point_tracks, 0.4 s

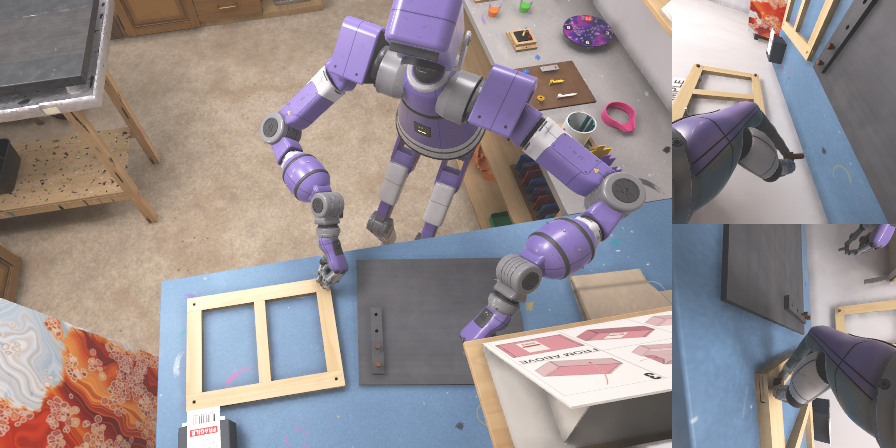R -36 163 1289, -47 77 44, 66 63 -40, 2, tips 15 34 124, 16 57 125, 7 45 64, -11 43 56. L 328 309 1034, 25 91 33, 95 -30 13, 1, tips 16 -36 124, 16 -59 125, 7 -45 63, -10 -43 56. Base. Camera 1230, -4 -50 -87
0: (342.6, 249.4, 1.236)
1: (319.5, 278.7, 1.293)
2: (324.7, 284.1, 1.284)
3: (0.015, 0.034, 0.124)
4: (0.016, 0.057, 0.125)
5: (0.007, 0.045, 0.064)
6: (-0.011, 0.043, 0.056)
10: (474.0, 316.0, 0.994)
11: (486.1, 359.9, 1.035)
12: (477.7, 363.0, 1.033)
13: (0.016, -0.036, 0.124)
14: (0.016, -0.059, 0.125)
15: (0.007, -0.045, 0.063)
16: (-0.010, -0.043, 0.056)
base: (0.000, 0.000, 0.000)

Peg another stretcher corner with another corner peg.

0: (342.5, 249.5, 1.236)
1: (319.3, 278.5, 1.293)
2: (324.8, 284.4, 1.284)
3: (0.015, 0.033, 0.124)
4: (0.016, 0.059, 0.126)
5: (0.007, 0.045, 0.063)
6: (-0.010, 0.043, 0.056)
10: (474.0, 316.0, 0.994)
11: (486.0, 360.0, 1.035)
12: (477.8, 363.0, 1.033)
13: (0.018, -0.052, 0.118)
14: (0.019, -0.043, 0.119)
